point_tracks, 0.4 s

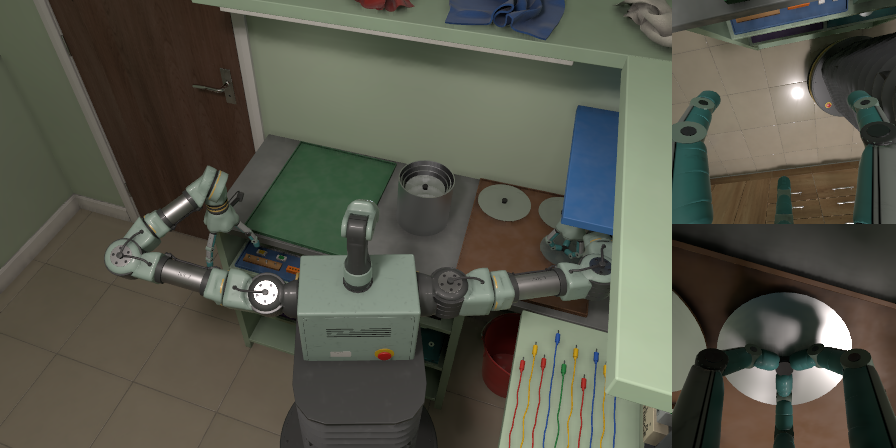R 699 80 1709, 3 67 74, -58 61 -54, 12, tips 0 -14 131, 13 8 131, -11 7 131. L -311 57 1602, 3 68 73, 100 -2 -3, 142, tips 0 82 147, 71 -41 147, -71 -41 147. Base. Camera 1351, -3 -68 -74
0: (573.6, 222.8, 1.621)
1: (564.2, 245.8, 1.718)
2: (560.4, 252.5, 1.700)
3: (0.000, -0.014, 0.131)
4: (0.013, 0.008, 0.131)
5: (-0.011, 0.007, 0.131)
10: (219.4, 214.1, 1.513)
11: (255.0, 242.3, 1.600)
12: (199.1, 243.2, 1.604)
13: (0.000, 0.082, 0.147)
14: (0.071, -0.041, 0.147)
15: (-0.071, -0.041, 0.147)
base: (0.000, 0.000, 0.000)

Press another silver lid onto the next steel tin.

0: (556.6, 218.4, 1.609)
1: (547.3, 242.9, 1.703)
2: (544.8, 247.1, 1.692)
3: (0.000, -0.002, 0.123)
4: (-0.005, -0.003, 0.117)
5: (0.005, -0.003, 0.117)
10: (219.3, 214.2, 1.513)
11: (254.9, 242.3, 1.599)
12: (199.0, 243.3, 1.603)
